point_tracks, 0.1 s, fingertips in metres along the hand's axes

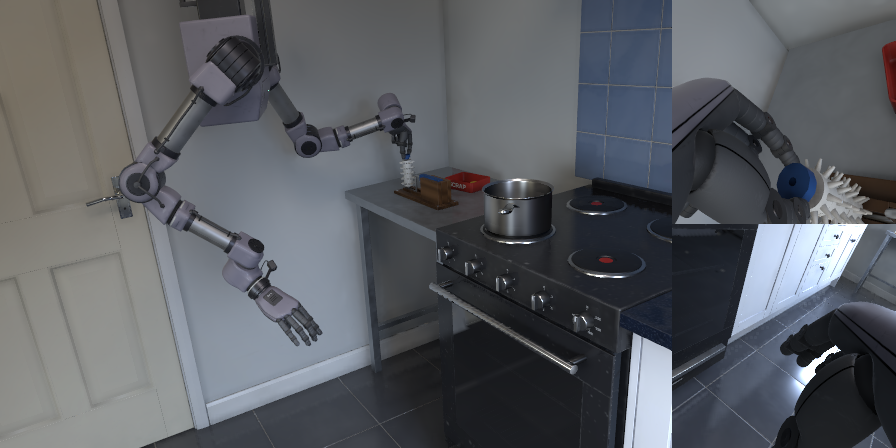R -89 272 1435, 40 83 39, 66 3 -75, 96, tips 15 -12 123, 26 105 124, 5 106 125, -16 106 122, -40 102 103. L 261 -263 2099, 9 94 33, -41 34 -85, 12, tips 14 -26 124, 22 -63 125, 5 -45 63, -12 -43 56, -28 -40 51. Camera 1476, -10 -94 -33
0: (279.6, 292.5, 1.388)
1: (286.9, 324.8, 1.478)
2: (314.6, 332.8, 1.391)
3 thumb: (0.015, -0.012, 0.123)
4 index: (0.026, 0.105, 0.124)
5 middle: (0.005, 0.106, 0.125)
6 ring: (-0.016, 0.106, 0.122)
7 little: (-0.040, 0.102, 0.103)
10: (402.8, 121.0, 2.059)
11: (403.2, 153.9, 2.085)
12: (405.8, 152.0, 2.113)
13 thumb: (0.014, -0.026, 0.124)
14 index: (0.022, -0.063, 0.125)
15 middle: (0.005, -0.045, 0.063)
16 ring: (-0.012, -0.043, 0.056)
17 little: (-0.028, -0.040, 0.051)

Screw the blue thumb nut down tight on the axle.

0: (279.5, 292.4, 1.388)
1: (286.9, 324.7, 1.479)
2: (314.5, 332.7, 1.392)
10: (403.3, 120.9, 2.062)
11: (403.2, 153.3, 2.096)
12: (407.1, 152.2, 2.107)
13 thumb: (0.016, -0.043, 0.120)
14 index: (0.021, -0.047, 0.119)
16 ring: (-0.012, -0.042, 0.056)
17 little: (-0.027, -0.040, 0.051)
